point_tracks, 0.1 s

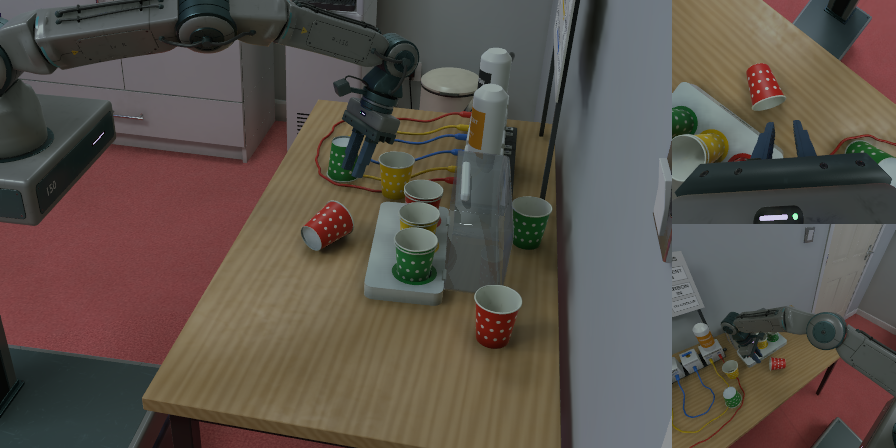R 33 -108 1561, -33 89 32, -53 -46 71, 26. Base. Camera 856, 2 -85 -53
0: (374.4, 107.7, 1.523)
1: (359.1, 171.3, 1.545)
2: (345.9, 161.5, 1.577)
base: (0.000, 0.000, 0.000)

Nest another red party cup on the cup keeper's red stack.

0: (370.6, 108.9, 1.543)
1: (355.9, 172.2, 1.553)
2: (340.1, 163.6, 1.583)
